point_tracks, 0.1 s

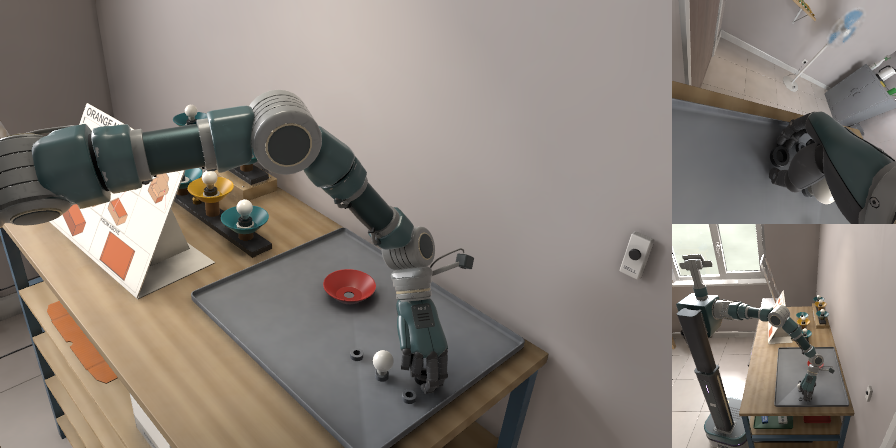R 155 260 1067, -4 85 52, 23 51 -83, 37, tips 15 19 125, 24 70 125, 6 72 125, -10 40 66, -21 39 59. Base. Camera 787, 3 -86 -52
0: (432.3, 319.4, 1.004)
1: (418.6, 361.2, 1.090)
2: (430.0, 384.6, 1.043)
3: (0.015, 0.019, 0.125)
4: (0.024, 0.070, 0.125)
5: (0.006, 0.072, 0.125)
6: (-0.010, 0.040, 0.066)
7: (-0.021, 0.039, 0.059)
base: (0.000, 0.000, 0.000)

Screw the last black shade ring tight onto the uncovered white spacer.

0: (431.9, 320.3, 1.005)
1: (419.8, 365.8, 1.083)
2: (427.7, 381.7, 1.051)
3: (0.015, 0.025, 0.125)
4: (0.024, 0.067, 0.125)
5: (0.006, 0.067, 0.125)
7: (-0.021, 0.039, 0.060)
